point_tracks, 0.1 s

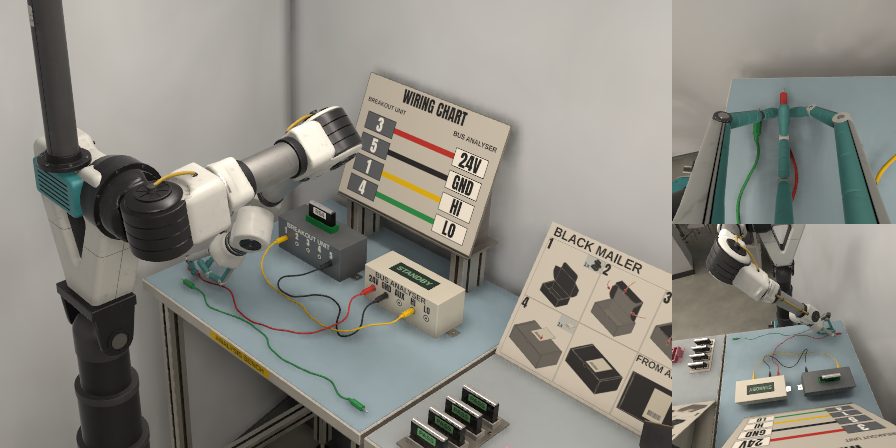R -314 114 2335, -48 35 80, 88 16 45, 23, tips 0 -15 199, 14 8 199, 20 -11 176. Camera 2122, 1 -87 -49
0: (220.7, 255.3, 2.239)
1: (192.0, 270.6, 2.326)
2: (209.3, 273.2, 2.345)
3: (0.000, -0.015, 0.199)
4: (0.014, 0.008, 0.199)
5: (0.020, -0.011, 0.176)

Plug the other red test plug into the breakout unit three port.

0: (218.5, 257.8, 2.247)
1: (190.2, 273.0, 2.334)
2: (207.3, 275.5, 2.353)
5: (0.019, -0.011, 0.177)
